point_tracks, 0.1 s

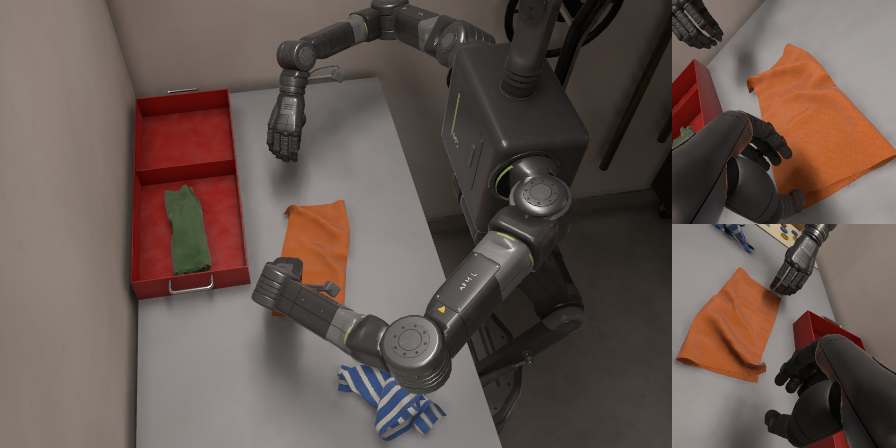R -99 -173 1543, -2 69 73, -19 71 -68, 27, tips 15 25 124, 21 68 126, 4 67 125, -12 68 121, -28 70 109. L -90 149 1383, 0 60 80, -5 80 -60, 35, tips 15 -22 124, 21 -71 125, 4 -72 125, -12 -72 122, -28 -74 109. Base. Camera 1234, 0 -62 -79
0: (292.0, 109.6, 1.455)
1: (295.8, 144.2, 1.559)
2: (291.2, 156.8, 1.527)
3: (0.015, 0.025, 0.124)
4: (0.021, 0.068, 0.126)
5: (0.004, 0.067, 0.125)
6: (-0.012, 0.068, 0.121)
7: (-0.028, 0.070, 0.109)
10: (290.0, 261.9, 1.287)
11: (291.9, 304.0, 1.367)
12: (294.1, 281.7, 1.400)
13: (0.015, -0.022, 0.124)
14: (0.021, -0.071, 0.125)
15: (0.004, -0.072, 0.125)
16: (-0.012, -0.072, 0.122)
17: (-0.028, -0.074, 0.109)
base: (0.000, 0.000, 0.000)

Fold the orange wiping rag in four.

0: (291.7, 109.6, 1.456)
1: (295.5, 144.3, 1.559)
2: (290.9, 156.8, 1.527)
5: (0.004, 0.068, 0.125)
6: (-0.012, 0.069, 0.122)
7: (-0.028, 0.070, 0.110)
10: (290.4, 262.9, 1.290)
11: (292.3, 304.6, 1.370)
12: (294.5, 282.3, 1.403)
13: (0.015, -0.021, 0.124)
